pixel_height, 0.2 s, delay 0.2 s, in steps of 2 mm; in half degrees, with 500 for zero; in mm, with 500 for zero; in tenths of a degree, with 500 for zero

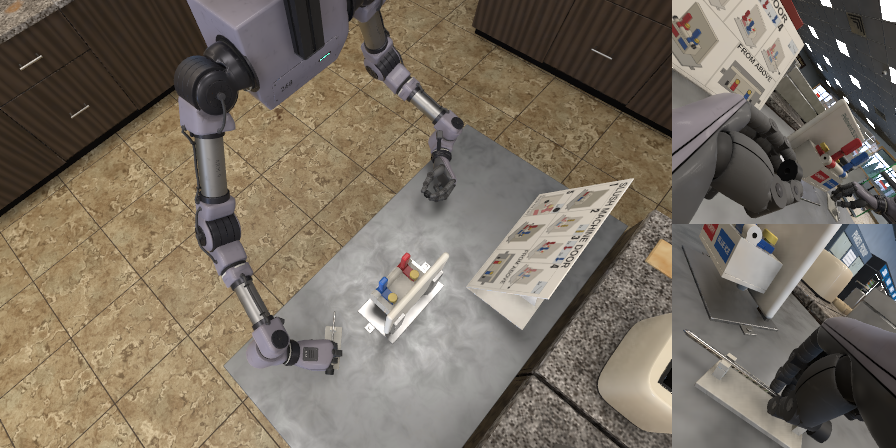R -98 1139 126, 28 96 1, 96 -28 -2, 3, tips 15 36 125, 21 55 126, 5 54 126, -11 40 66, -27 37 59. L 213 1058 583, -71 0 -70, -70 0 71, 17, tips 15 -29 124, 22 -62 125, 5 -59 125, -12 -43 56, -28 -40 50. Base. Camera 2010, -7 91 42, 100 7 0

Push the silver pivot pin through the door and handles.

R330350435500500500497t502517494i499493496m500494496r500500497l500500497 L428192476500500500485t500487496i500506498m500507497r500500500l500500500 B500500500
